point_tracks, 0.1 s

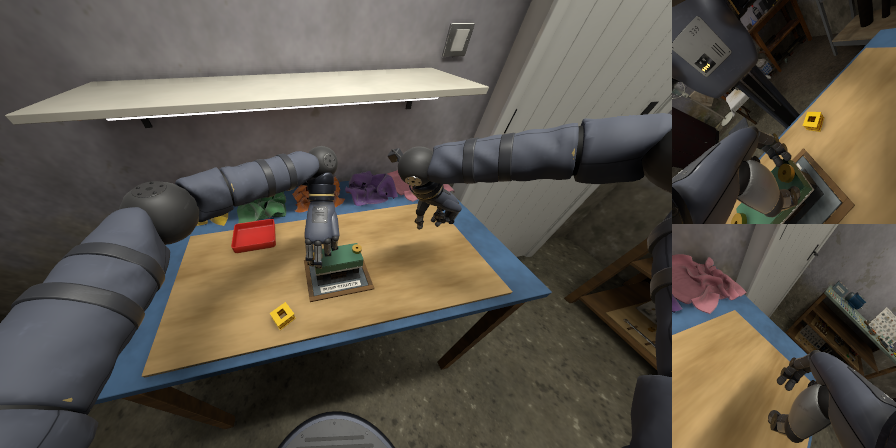R 249 -4 602, 0 73 69, 93 -25 26, 36, tips 15 22 124, 24 72 125, 6 72 125, -10 40 66, -21 39 60. L -49 75 565, 0 73 68, 1 -68 73, 35, tips 15 -22 125, 24 -72 125, 6 -72 125, -10 -40 66, -21 -39 60. Base. Head -2 43. Camera 558, 0 -73 -68
0: (442.1, 183.7, 0.520)
1: (418.8, 224.1, 0.595)
2: (435.9, 219.1, 0.610)
3: (0.015, 0.022, 0.124)
4: (0.024, 0.072, 0.125)
5: (0.006, 0.072, 0.125)
6: (-0.010, 0.040, 0.066)
7: (-0.021, 0.039, 0.060)
10: (312.3, 217.2, 0.483)
11: (316.3, 244.5, 0.585)
12: (314.7, 261.6, 0.545)
13: (0.015, -0.022, 0.125)
14: (0.024, -0.072, 0.125)
15: (0.006, -0.072, 0.125)
16: (-0.010, -0.040, 0.066)
17: (-0.021, -0.039, 0.060)
base: (0.000, 0.000, 0.000)
head: (-0.033, 0.755)

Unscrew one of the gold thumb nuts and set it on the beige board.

0: (442.1, 183.8, 0.520)
1: (418.8, 224.1, 0.595)
2: (435.9, 219.1, 0.610)
4: (0.024, 0.073, 0.125)
5: (0.006, 0.071, 0.125)
7: (-0.021, 0.039, 0.059)
10: (312.6, 218.6, 0.486)
11: (316.5, 245.4, 0.589)
12: (314.8, 262.9, 0.548)
13: (0.014, -0.021, 0.125)
15: (0.007, -0.074, 0.126)
16: (-0.010, -0.040, 0.067)
17: (-0.020, -0.039, 0.059)
